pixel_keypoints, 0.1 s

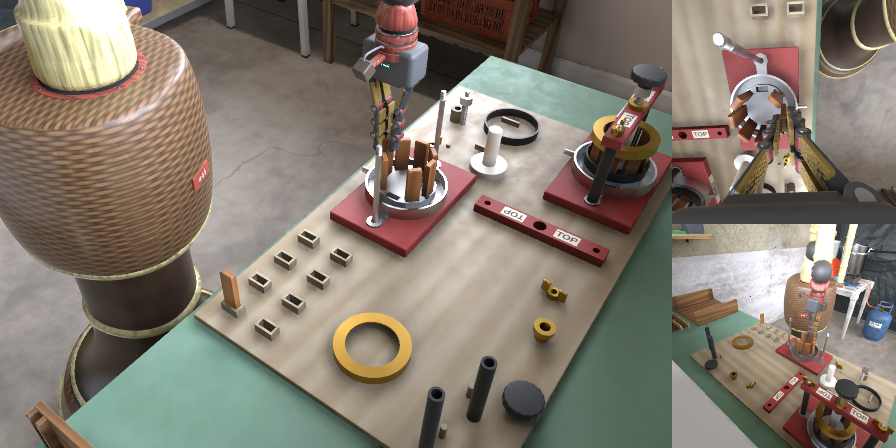R 90 -146 1080, 0 73 69, -80 -42 44, 8. Camera 1530, 0 -73 -69

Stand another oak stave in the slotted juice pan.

R556282503556377504547371501
